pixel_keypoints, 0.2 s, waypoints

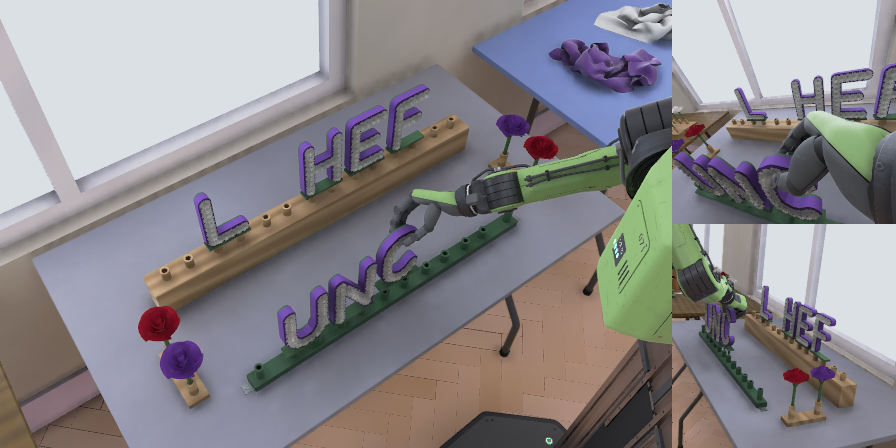R 134 19 1334, -58 77 27, -60 -63 49, 24, tips 15 25 124, 21 63 126, 4 63 125, -12 63 122. Base. Camera 2055, 1 -62 -79

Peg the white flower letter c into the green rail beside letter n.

R600447502568522505559509499t500533488i499480493m500491496r501494499 B500500500
